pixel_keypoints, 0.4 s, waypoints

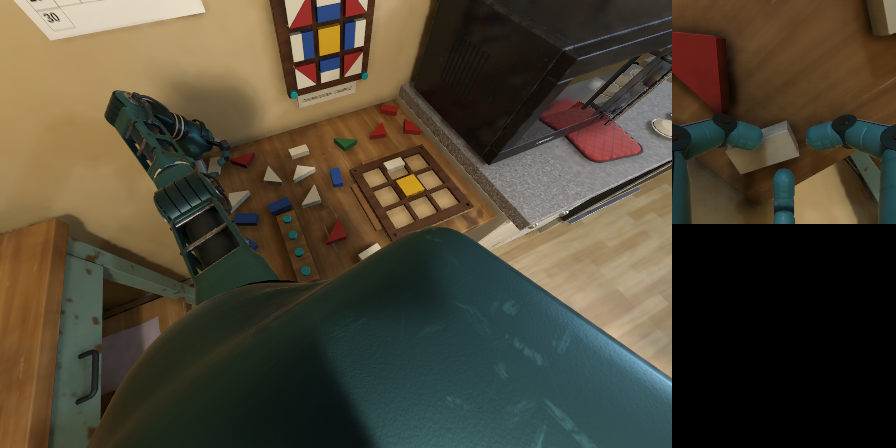R -368 -162 705, 0 46 89, -71 63 -33, 40, tips 0 -28 137, 25 14 136, -25 14 136. Base. Head -46 62. Camera 567, 0 -46 -89

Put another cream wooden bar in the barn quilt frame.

R357374509385413505370428510t500501500i499500500m501499500 B500500500
